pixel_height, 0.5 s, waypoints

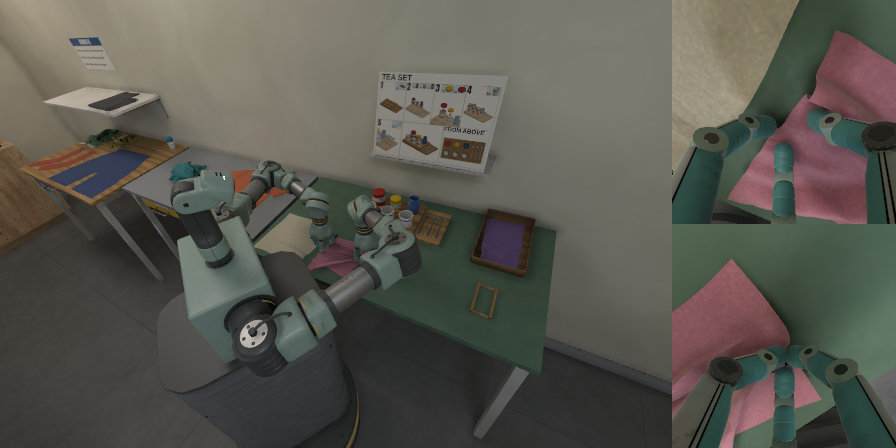R 20 849 738, 6 100 -6, -22 -5 -97, 4, tips 0 -6 147, 6 6 148, -13 8 144. L -162 875 854, -8 100 4, 88 5 47, 27, tips 0 31 147, 14 -8 147, -15 -9 147. Base. Camera 892, -8 66 75, 99 13 0

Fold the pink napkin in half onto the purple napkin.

R369260043500500500496t500508496i491492494m501499499 L322247015499500501487t500499500i491505500m508505500 B500500500
